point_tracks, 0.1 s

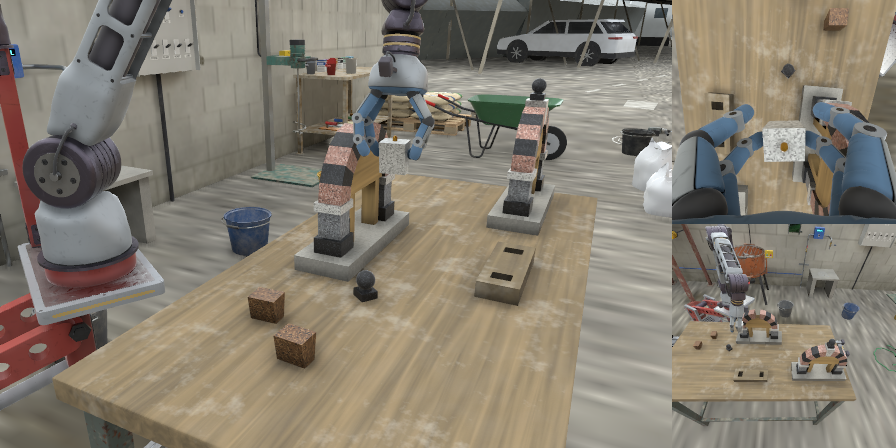R 93 -123 877, -7 98 17, -94 -12 32, 66, tips 18 -41 146, 18 41 146, -18 28 146, -18 -28 146. Base. Camera 423, 0 -94 -35
0: (397.9, 73.7, 0.857)
1: (416.9, 150.7, 0.863)
2: (366.5, 146.6, 0.891)
3: (0.018, -0.041, 0.146)
4: (0.018, 0.041, 0.146)
5: (-0.018, 0.028, 0.146)
6: (-0.018, -0.028, 0.146)
base: (0.000, 0.000, 0.000)

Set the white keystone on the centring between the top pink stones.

0: (395.0, 34.8, 0.853)
1: (412.6, 112.7, 0.858)
2: (362.6, 109.0, 0.889)
3: (0.018, -0.041, 0.147)
4: (0.018, 0.040, 0.146)
5: (-0.018, 0.011, 0.141)
6: (-0.018, -0.012, 0.141)
